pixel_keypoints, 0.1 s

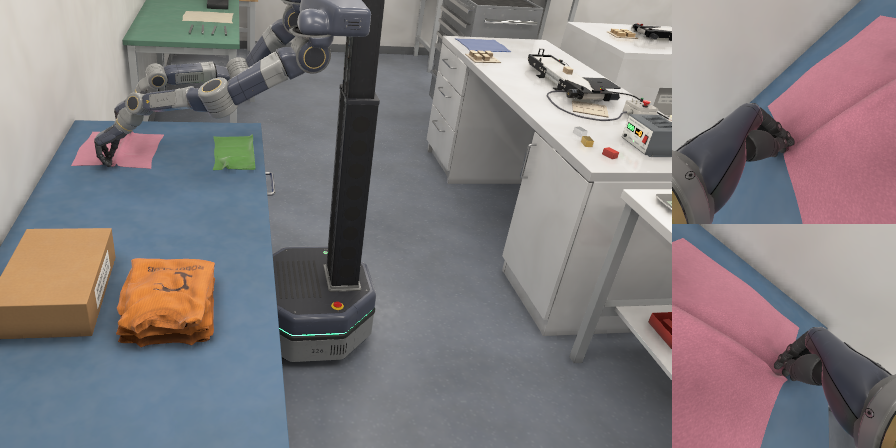R -758 -338 2206, -9 85 51, -99 -4 -11, 0, tips 14 65 116, 22 52 126, 3 50 126, -13 47 122, -28 49 109. L -741 -209 1998, -9 85 52, 99 4 11, 0, tips 14 -54 122, 23 -51 126, 4 -47 125, -13 -47 122, -28 -49 109. Base. Camera 1727, 7 -85 -52

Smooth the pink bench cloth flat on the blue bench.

R289314501295361501289361501t505509493i497481491m502490494r500500500l500500500 L272354501279405501272405501t506466478i495526487m501512493r500499500 B500500500
